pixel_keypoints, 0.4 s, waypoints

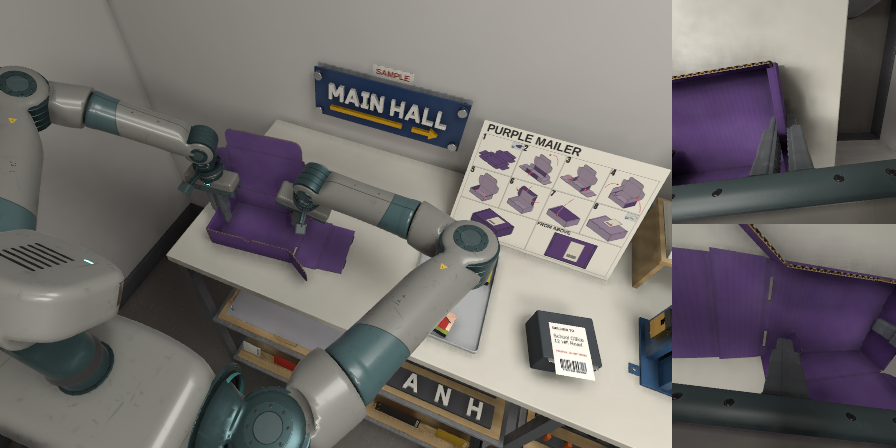R -107 -10 1110, -23 29 93, -91 -39 -11, 0. L -310 -24 1150, -1 61 79, -96 -24 17, 9. Base. Camera 924, 1 -61 -79

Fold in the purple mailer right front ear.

R498506449482537442475531441 L380443500386485499392487501 B500500500
